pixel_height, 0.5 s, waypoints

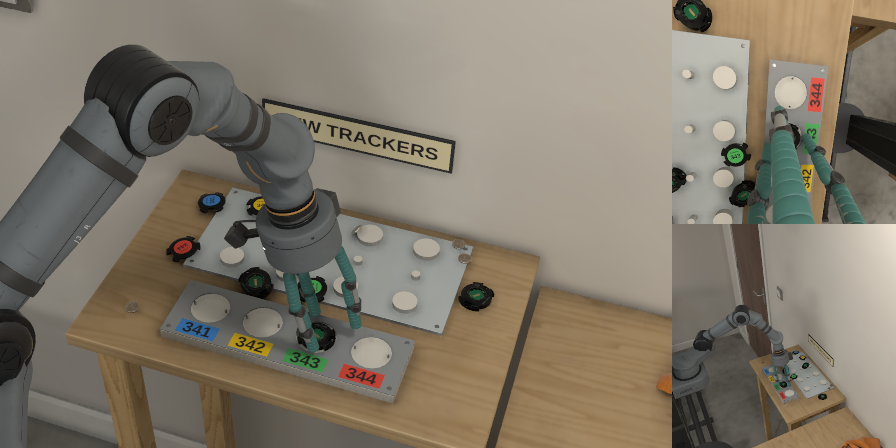R -2 1065 929, 21 98 -6, 47 -15 -87, 62. Base. Camera 1104, 1 69 73, 100 -1 0

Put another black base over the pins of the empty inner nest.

R316258051504434502500
